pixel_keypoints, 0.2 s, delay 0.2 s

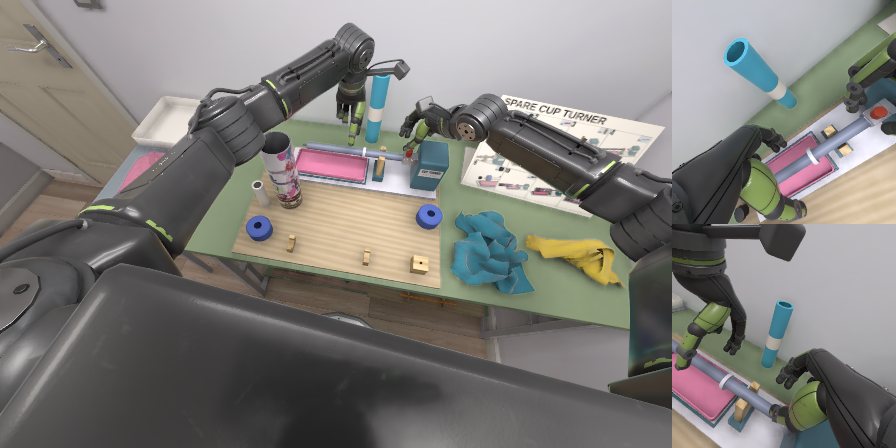R 188 -224 653, -34 34 88, 4 -93 38, 29, tips 15 25 125, 24 68 126, 6 69 125, -10 41 66, -21 39 59. L 48 -244 675, -8 79 61, -15 59 -79, 79, tips 15 0 124, 24 -94 125, 6 -94 125, -10 -40 66, -22 -39 60. Base. Head 14 62. Camera 1398, 0 -47 -88

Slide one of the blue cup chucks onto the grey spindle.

R617324496574373490573350481t500500500i500500500m500500500l500500500 L527295419529385434531360441t500500500i500500500m500500500r500500500l500500500 B500500500 E500499
